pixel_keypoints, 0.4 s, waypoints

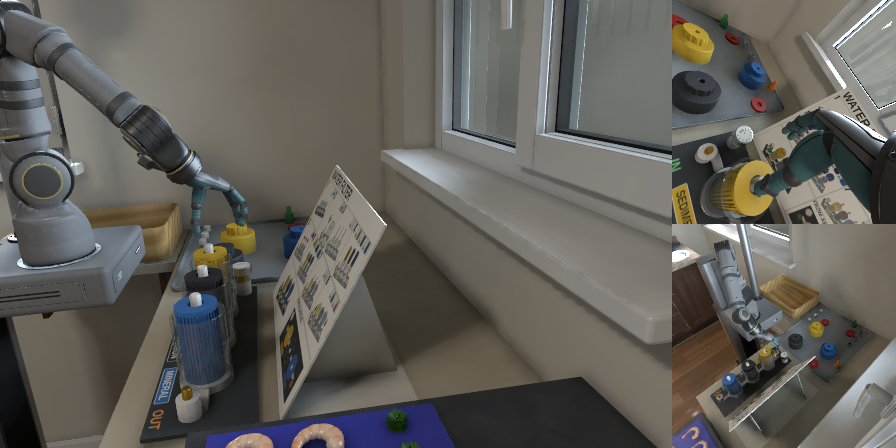R -221 0 942, 5 95 29, 80 -22 55, 72, tips 13 -3 105, 17 82 105, 4 82 105. Base. Camera 449, -5 -95 -29

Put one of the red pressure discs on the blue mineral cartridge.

R432443639416532642458518627t500500500i500500500m500500500 B500500500
